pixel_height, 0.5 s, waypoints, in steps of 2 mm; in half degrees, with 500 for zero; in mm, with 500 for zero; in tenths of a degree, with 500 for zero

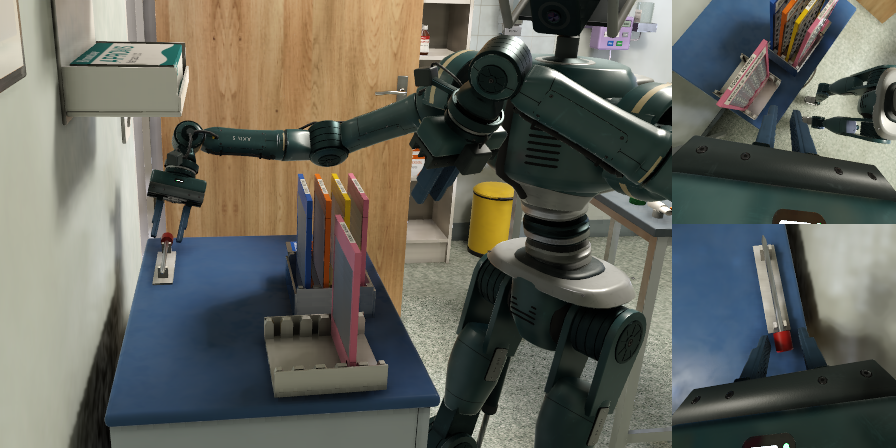R -321 535 1362, -12 81 -58, -96 -25 -16, 40. L 136 294 935, -28 86 42, 84 1 54, 19. Base. Camera 1510, 1 35 94, 100 -3 0

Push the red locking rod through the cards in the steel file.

R166234486500500500460 L428190608
